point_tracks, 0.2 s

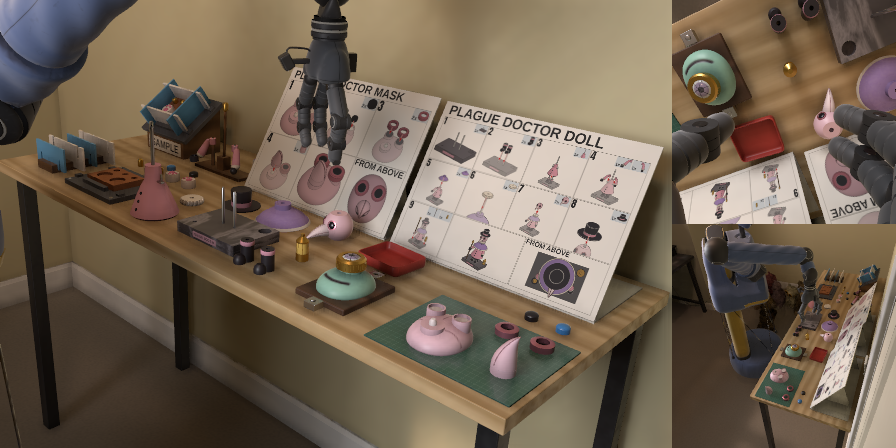R -20 -140 1298, -5 93 37, -35 -36 86, 83, tips 0 -54 177, 15 51 178, -15 51 178. Base. Camera 559, 5 -93 -36
0: (326.3, 72.0, 1.254)
1: (333.7, 150.1, 1.254)
2: (313.4, 134.2, 1.343)
3: (0.000, -0.054, 0.177)
4: (0.015, 0.051, 0.178)
5: (-0.015, 0.051, 0.178)
base: (0.000, 0.000, 0.000)

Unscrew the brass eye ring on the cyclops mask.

0: (339.1, 86.5, 1.217)
1: (342.2, 167.7, 1.210)
2: (329.3, 149.4, 1.309)
3: (0.000, -0.057, 0.177)
4: (0.015, 0.055, 0.178)
5: (-0.015, 0.055, 0.178)
